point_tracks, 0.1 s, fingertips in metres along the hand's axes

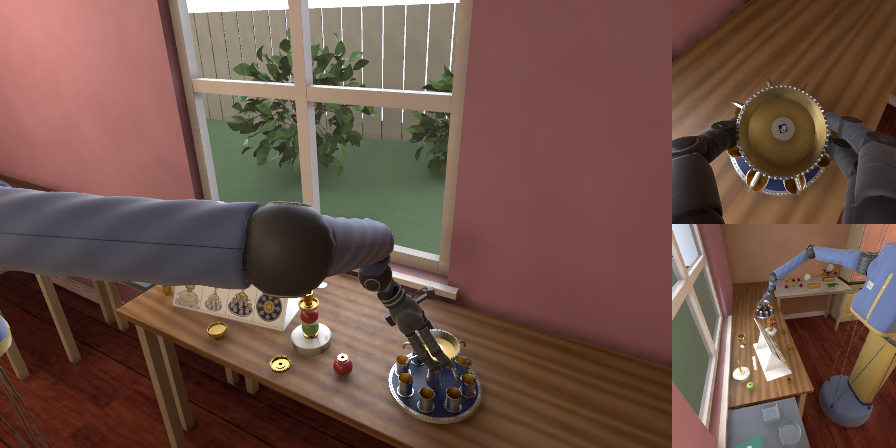R 245 304 1094, 60 72 35, 2 43 -90, 98, tips 0 -63 176, 15 60 178, -15 55 178. Base. Camera 898, -4 -90 -44
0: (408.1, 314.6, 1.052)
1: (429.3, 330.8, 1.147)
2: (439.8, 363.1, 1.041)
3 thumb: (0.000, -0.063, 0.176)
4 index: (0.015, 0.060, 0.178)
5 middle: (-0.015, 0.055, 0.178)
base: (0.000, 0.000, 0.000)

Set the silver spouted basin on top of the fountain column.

0: (408.1, 317.7, 1.056)
1: (429.8, 335.4, 1.145)
2: (438.9, 363.7, 1.052)
3 thumb: (0.000, -0.053, 0.177)
4 index: (0.015, 0.049, 0.178)
5 middle: (-0.015, 0.047, 0.178)
base: (0.000, 0.000, 0.001)
